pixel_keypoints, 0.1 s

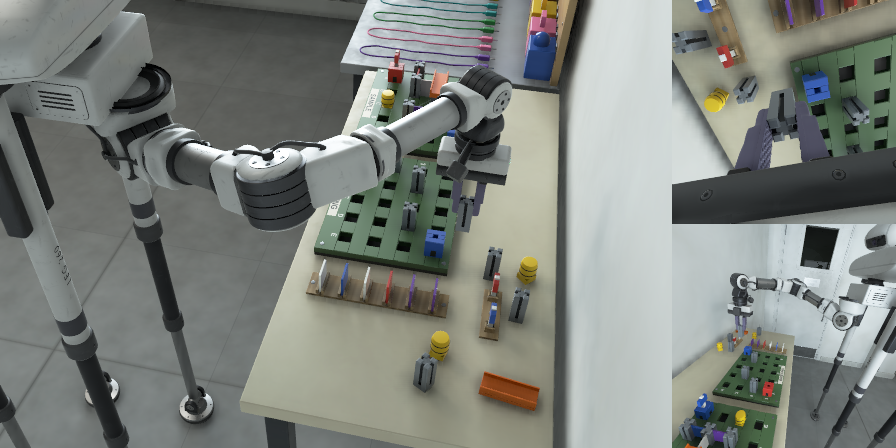R 220 -31 1238, 0 73 68, -97 -17 19, 23. Base. Camera 1807, 0 -73 -69

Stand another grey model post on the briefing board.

R619359530617444531606441527 B500500500
